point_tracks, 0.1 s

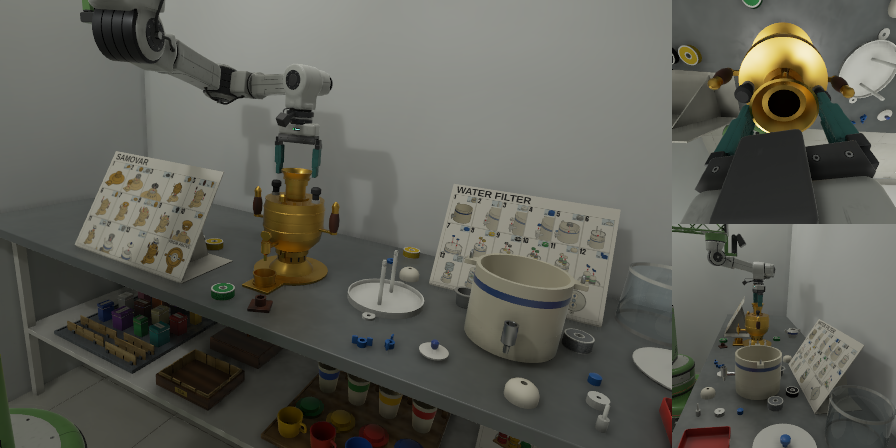R -102 -140 1101, -8 96 28, 97 14 -18, 87. Base. Camera 469, 9 -96 -28
0: (298.7, 122.7, 1.067)
1: (276.8, 167.3, 1.110)
2: (315.8, 171.9, 1.091)
base: (0.000, 0.000, 0.000)

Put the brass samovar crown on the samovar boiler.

0: (298.7, 122.9, 1.066)
1: (275.4, 167.2, 1.111)
2: (317.0, 172.2, 1.090)
